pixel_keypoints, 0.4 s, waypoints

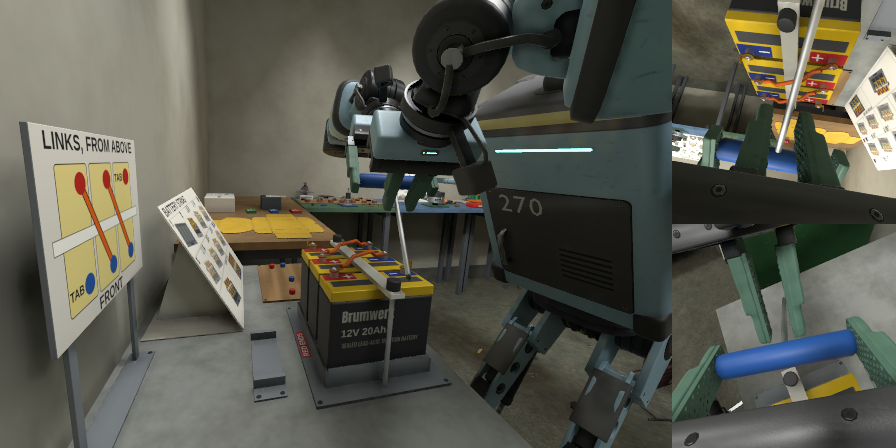R 81 -56 442, 2 83 -56, -99 -4 -9, 99. L 85 -32 417, -9 56 82, -100 -3 -9, 20. Base. Camera 352, 5 -98 -19

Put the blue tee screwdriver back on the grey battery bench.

R547356500594441499519436501 L593353500555462502570464498 B500500500
